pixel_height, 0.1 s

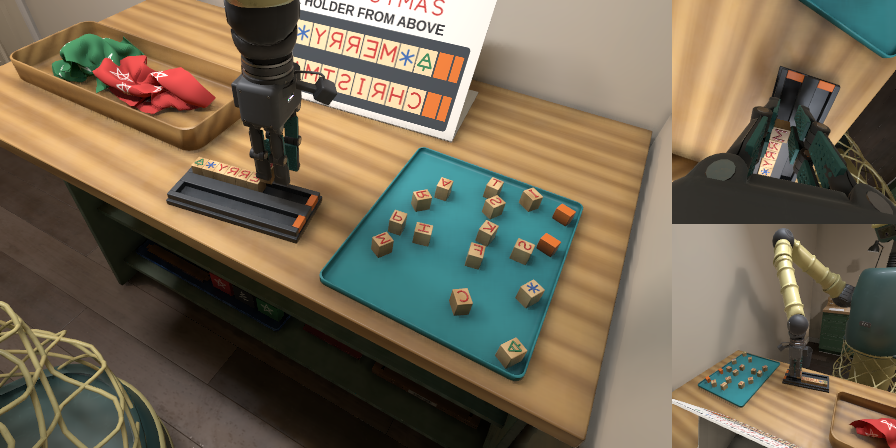R -80 448 543, 0 100 0, -36 0 -93, 23. Base. Camera 523, 1 73 69, 100 -1 0

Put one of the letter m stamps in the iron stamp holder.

R277169064500501500494 B500500500
